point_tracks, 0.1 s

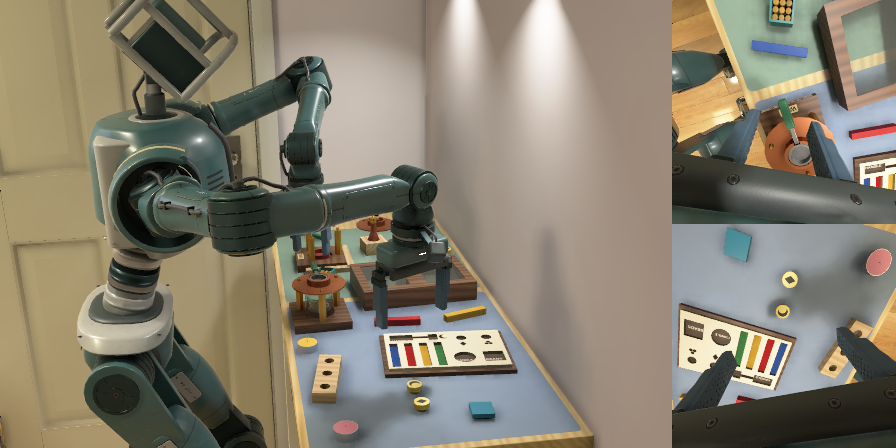R 123 140 1363, 2 94 34, -84 20 -50, 110. L -49 44 1693, 6 90 43, 92 11 -37, 53. Base. Camera 1594, -3 -94 -33
0: (411.6, 240.2, 1.323)
1: (442.4, 299.8, 1.396)
2: (378.3, 320.2, 1.331)
10: (305.8, 190.1, 1.642)
11: (327.3, 247.4, 1.679)
12: (294.1, 243.0, 1.706)
base: (0.000, 0.000, 0.000)

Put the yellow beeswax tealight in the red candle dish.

0: (411.6, 240.3, 1.323)
1: (442.4, 299.9, 1.396)
2: (378.3, 320.3, 1.330)
10: (304.8, 199.4, 1.587)
11: (326.7, 259.3, 1.621)
12: (292.2, 255.0, 1.648)
